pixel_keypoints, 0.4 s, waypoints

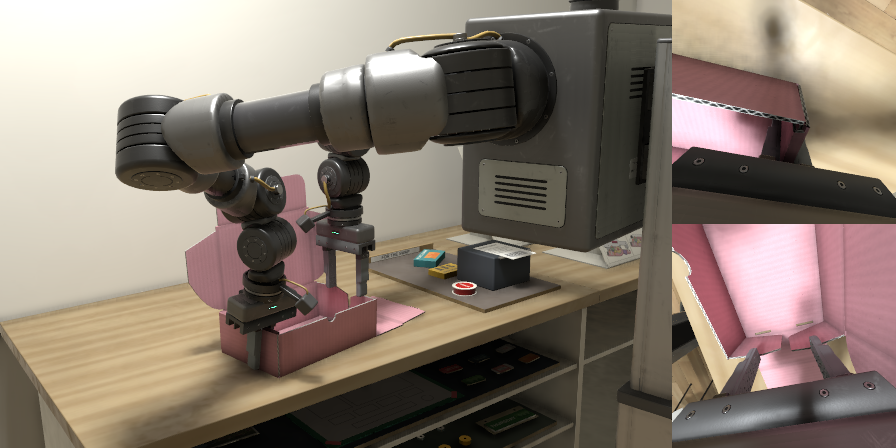R 19 115 1314, 3 97 23, -71 -14 69, 69. L -129 224 1155, -10 93 34, -71 17 -68, 9. Base. Camera 492, -3 -97 -23

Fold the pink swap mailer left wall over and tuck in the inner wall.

R507501502526602500491586503 L428600501411702496434689507 B500500500
